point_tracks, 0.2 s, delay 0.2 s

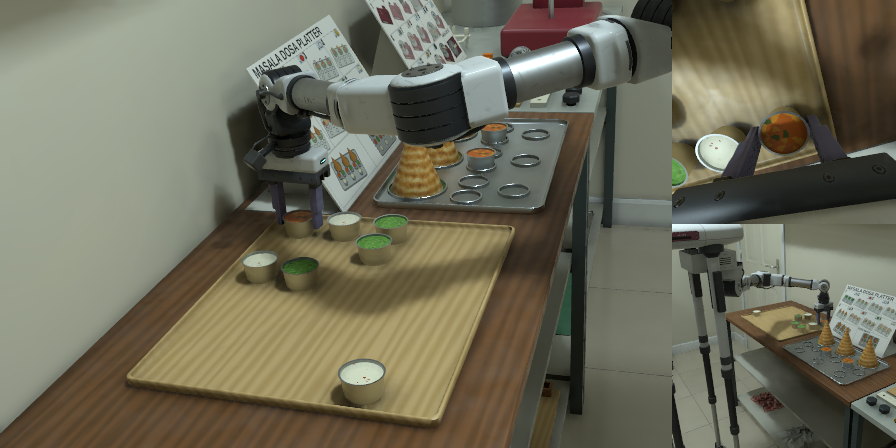R -61 -10 1497, 9 91 41, -89 -11 44, 57. Base. Camera 631, -10 -91 -41
0: (290.3, 149.7, 1.448)
1: (318.8, 219.7, 1.480)
2: (278.4, 214.9, 1.514)
base: (0.000, 0.000, 0.000)

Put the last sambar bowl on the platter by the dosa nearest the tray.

0: (290.2, 149.2, 1.448)
1: (317.4, 219.1, 1.481)
2: (279.3, 214.6, 1.513)
